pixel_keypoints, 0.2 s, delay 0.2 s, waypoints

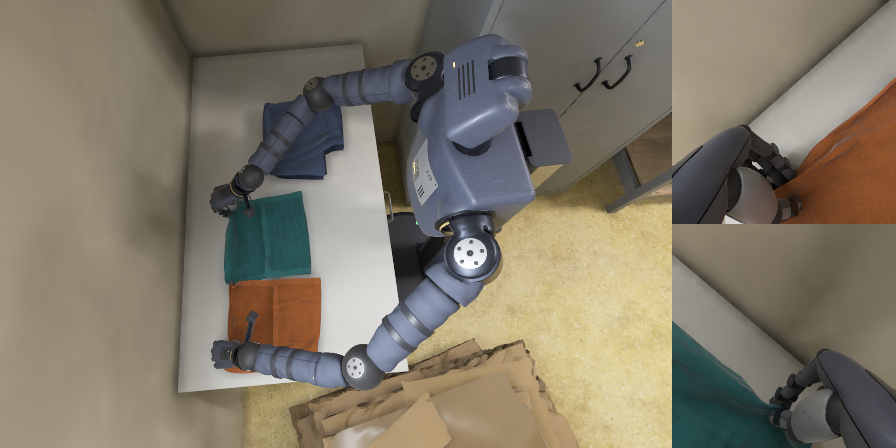R -361 -38 1257, -8 36 93, -98 14 -14, 0, tips 15 37 125, 22 52 126, 9 52 126, -13 48 122, -28 49 110. L -317 378 1155, 0 30 96, 100 5 -1, 16, tips 15 -28 125, 21 -58 126, 4 -59 125, -13 -58 122, -28 -60 109. Base. Camera 2025, -2 -33 -94

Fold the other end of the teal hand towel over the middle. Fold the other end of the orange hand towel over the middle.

R383459500395481500389482501t506546473i496472485m496488493r500500500l500500500 L387683506402683505394682505t500493500i500507500m500505500r500506500l500505500 B500500500
